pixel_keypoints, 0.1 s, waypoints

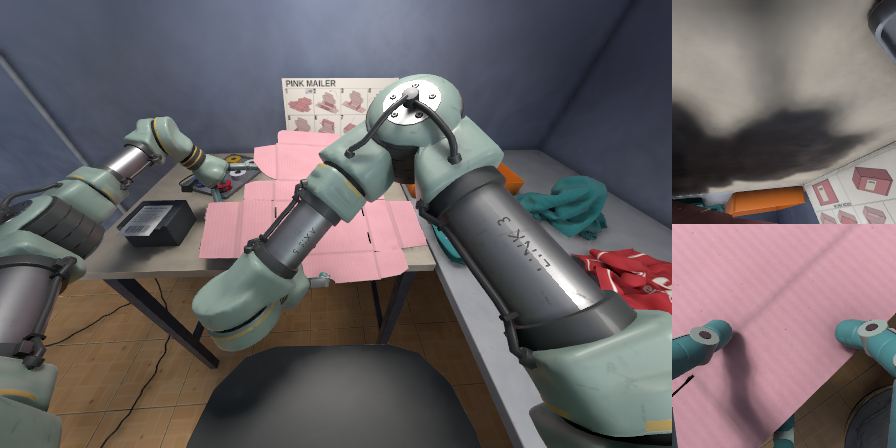R -80 109 494, 13 7 99, 40 91 -12, 85, tips 0 -51 146, 44 25 147, -43 25 147. L -288 -97 694, 45 42 79, -72 -35 60, 142, tips 0 109 127, 96 -55 129, -96 -56 128. Base. Camera 1294, 0 -74 -67

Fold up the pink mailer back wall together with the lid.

R441595517454547512472607514t500499500i499501500m501499500 L368416495392442496417463496t500500500i500500500m500500499 B501500500
